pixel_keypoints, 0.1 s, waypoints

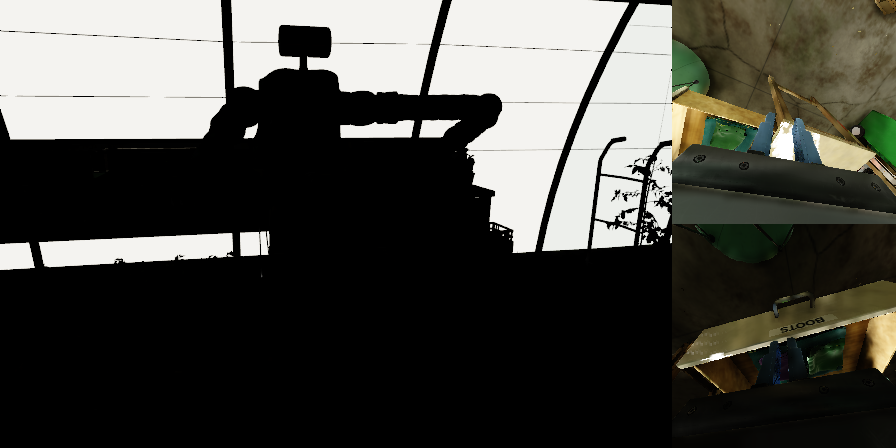R -69 50 1807, 13 99 1, 97 -13 19, 11. L 418 -85 1619, 3 100 1, 46 -1 -89, 26. Base. Camera 1282, 1 -97 -23

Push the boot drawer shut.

R479473506479520505487518505 L619410500624461500615462500 B500500500
